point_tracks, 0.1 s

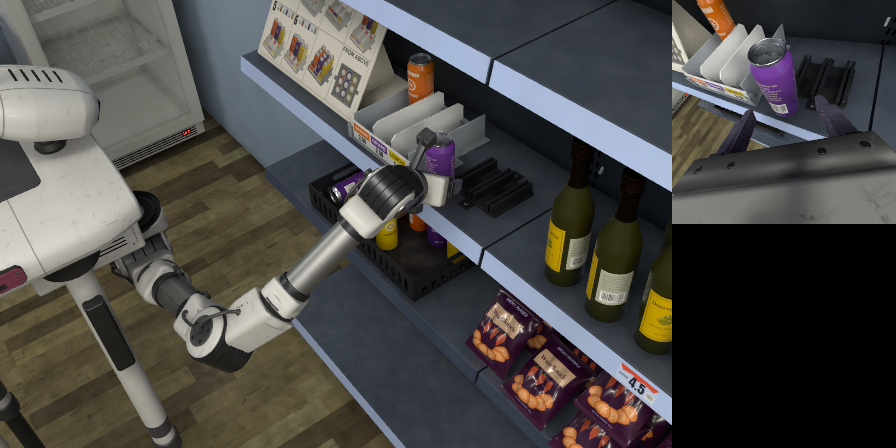R 168 -77 1262, 41 -14 90, 90 21 -38, 83. Base. Camera 1259, -11 -73 -68
0: (408.6, 185.7, 1.154)
1: (403.2, 174.0, 1.282)
2: (459.0, 184.9, 1.242)
base: (0.000, 0.000, 0.000)

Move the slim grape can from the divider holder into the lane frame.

0: (390.5, 189.0, 1.156)
1: (398.1, 172.3, 1.279)
2: (450.0, 189.4, 1.230)
